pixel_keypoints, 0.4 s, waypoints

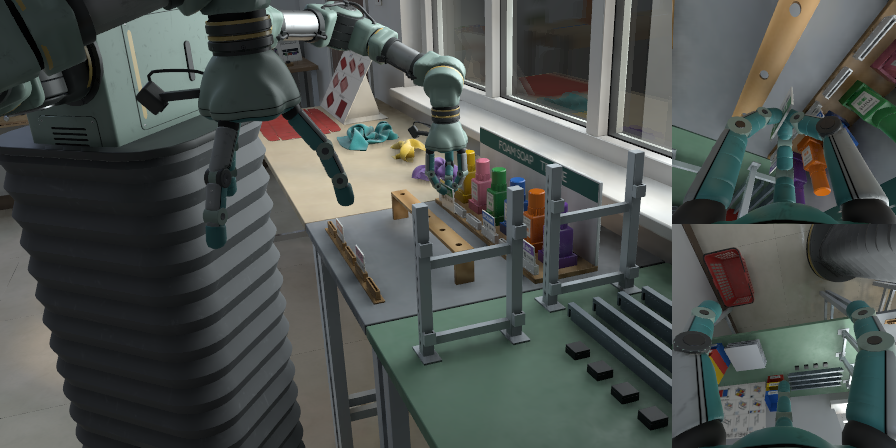R -73 -22 665, 9 92 37, 43 -37 82, 142, tips 0 -82 147, 71 41 147, -71 41 147. L 247 -81 1461, 9 92 37, 27 -38 88, 0, tips 0 7 146, 8 -6 147, -7 -2 146. Base. Camera 620, -9 -92 -37

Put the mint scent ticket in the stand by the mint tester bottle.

R410288500381512500465428500 L635363556637436554635439555t500490495i485511490m513507492 B500500500
